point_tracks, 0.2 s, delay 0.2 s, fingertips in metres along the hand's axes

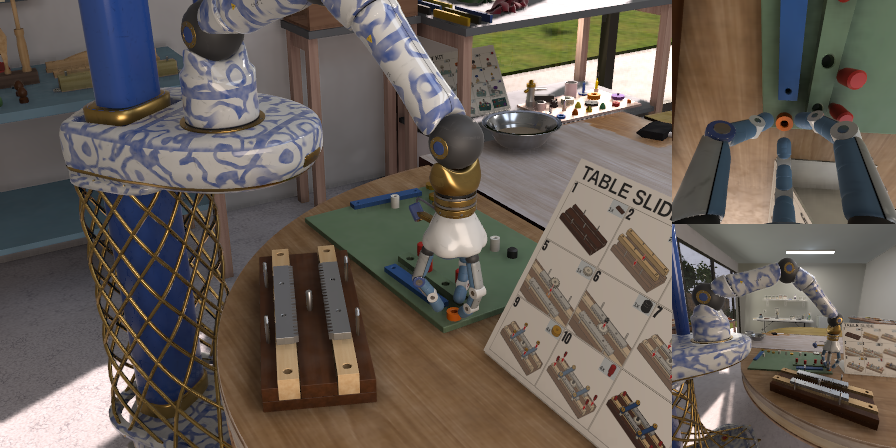R 175 115 1213, 5 90 43, 100 -6 2, 29, tips 0 -22 147, 19 11 147, -20 11 147. Base. Camera 1426, -4 -90 -42
0: (453.9, 227.7, 1.162)
1: (436.4, 301.5, 1.213)
2: (469.2, 299.4, 1.214)
3 thumb: (0.000, -0.022, 0.147)
4 index: (0.019, 0.011, 0.147)
5 middle: (-0.020, 0.011, 0.147)
base: (0.000, 0.000, 0.000)

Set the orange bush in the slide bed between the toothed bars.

0: (453.4, 236.0, 1.168)
1: (436.1, 309.2, 1.219)
2: (468.7, 307.1, 1.219)
4 index: (0.020, 0.011, 0.147)
5 middle: (-0.019, 0.012, 0.147)
